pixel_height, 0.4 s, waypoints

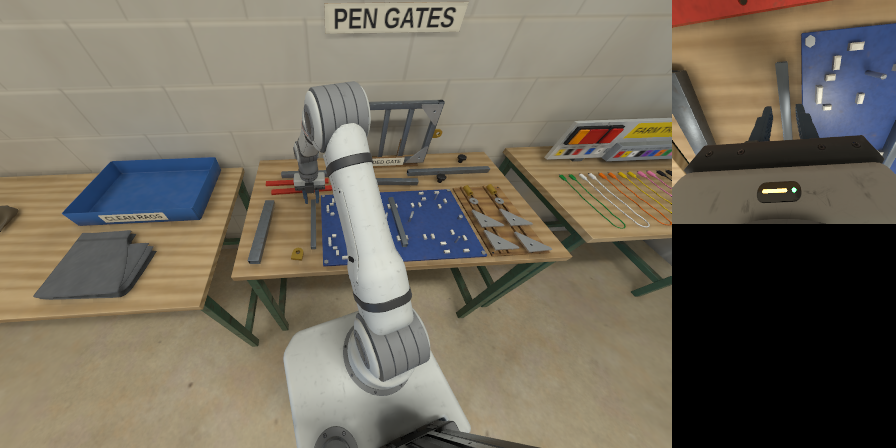R -97 640 645, 0 100 0, 100 0 7, 33. Base. Camera 708, 0 78 63, 100 0 0

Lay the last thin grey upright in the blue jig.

R311209057
